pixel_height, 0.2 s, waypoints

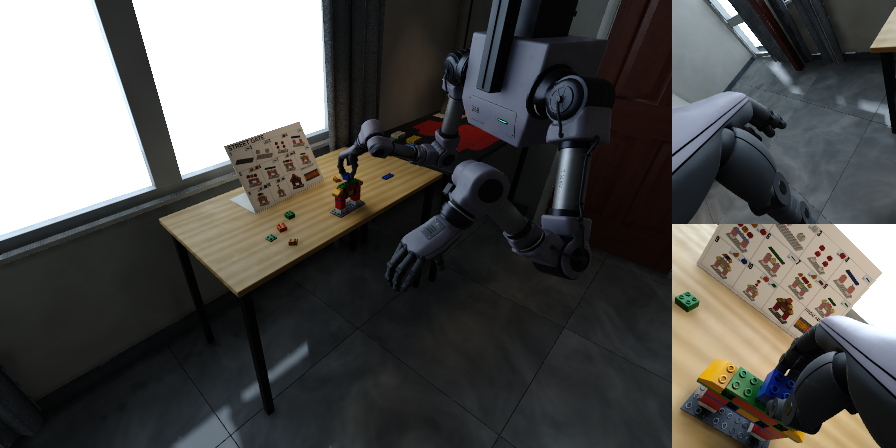R 39 630 1316, 1 100 0, -75 1 67, 25, tips 14 27 124, 22 67 125, 5 67 125, -12 43 56, -28 40 51. L 162 501 572, 0 100 0, 96 0 28, 96, tips 15 12 123, 26 -105 124, 5 -106 125, -16 -106 122, -40 -102 103. Base. Camera 789, -1 55 83, 100 1 0

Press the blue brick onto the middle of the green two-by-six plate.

R347175153500500500485t506543479i498477491m500479490r500500500l500500500 L415271288 B500500500
